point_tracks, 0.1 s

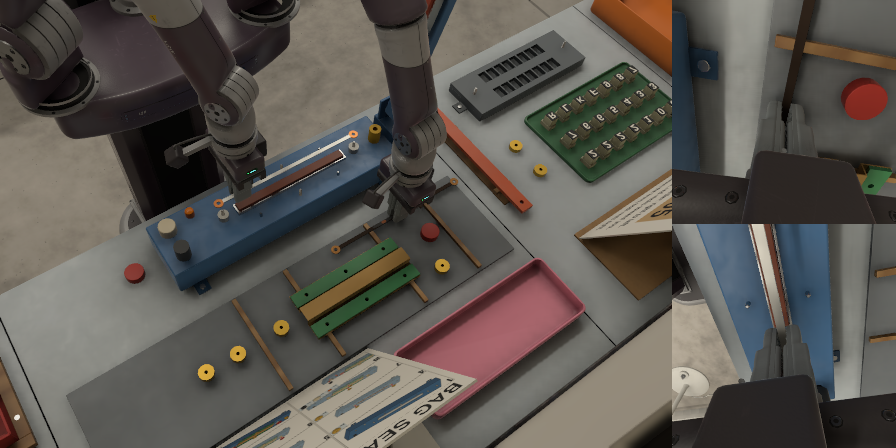R -157 -56 1024, -7 52 85, 57 72 -39, 6. L 112 -23 1130, -6 51 86, 56 73 -39, 6. Base. Camera 973, 5 -51 -86
0: (233.6, 143.0, 0.922)
1: (234.9, 183.4, 1.030)
2: (243.1, 194.7, 1.019)
10: (407.5, 172.0, 1.026)
11: (401.4, 215.6, 1.125)
12: (392.7, 205.1, 1.135)
base: (0.000, 0.000, 0.000)

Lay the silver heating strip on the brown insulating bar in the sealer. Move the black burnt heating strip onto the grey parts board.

0: (236.1, 146.1, 0.935)
1: (237.5, 184.9, 1.043)
2: (245.9, 196.5, 1.032)
10: (407.4, 172.5, 1.028)
11: (401.5, 216.2, 1.126)
12: (392.5, 205.3, 1.137)
